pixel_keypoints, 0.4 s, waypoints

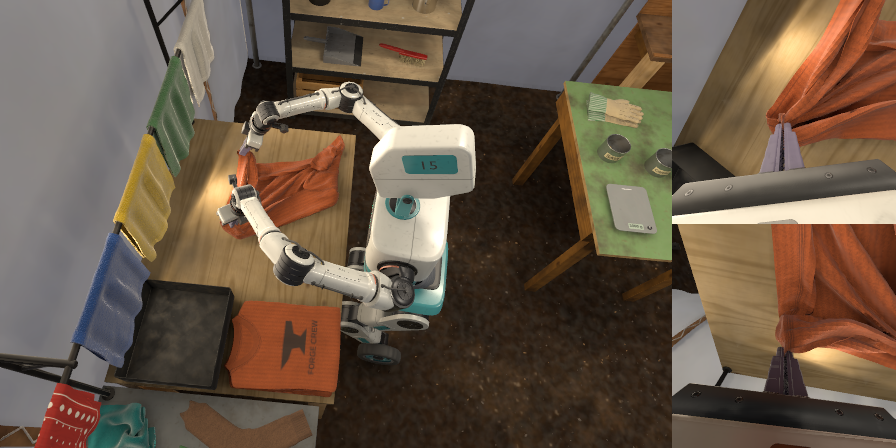R -343 -271 1665, -47 35 81, -7 90 -42, 3. L -353 -4 1539, -34 30 89, 81 -40 43, 3. Base. Camera 2304, 6 -45 -89

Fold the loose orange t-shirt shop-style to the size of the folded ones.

R419362496408385495408389498 L401490482397504481394507484 B500500500
